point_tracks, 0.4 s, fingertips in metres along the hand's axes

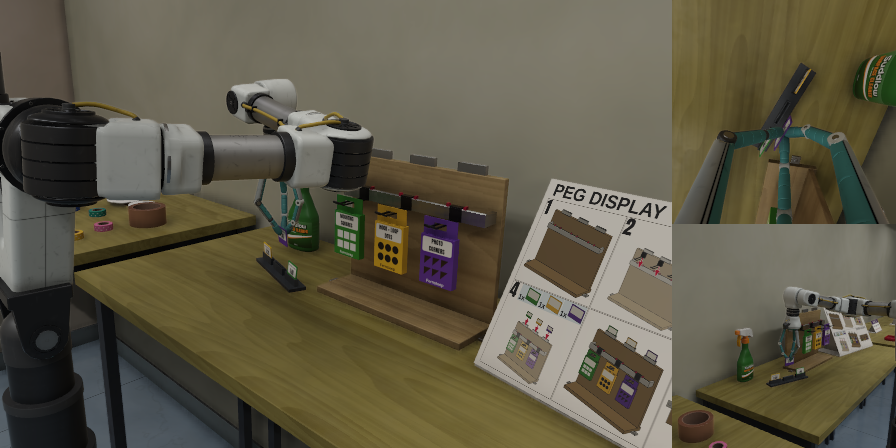R -120 12 1311, 3 95 30, 89 -16 43, 1, tips 0 -7 200, 5 4 200, -6 4 199. Base. Camera 485, 1 -96 -27
0: (278.6, 176.5, 1.275)
1: (277.4, 229.3, 1.307)
2: (286.0, 227.8, 1.316)
3 thumb: (0.000, -0.007, 0.200)
4 index: (0.005, 0.004, 0.200)
5 middle: (-0.006, 0.004, 0.199)
base: (0.000, 0.000, 0.000)

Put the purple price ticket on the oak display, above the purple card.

0: (295.7, 135.6, 1.210)
1: (299.4, 191.3, 1.249)
2: (307.5, 188.9, 1.258)
3 thumb: (0.000, -0.001, 0.198)
4 index: (0.000, -0.001, 0.197)
5 middle: (-0.002, 0.001, 0.198)
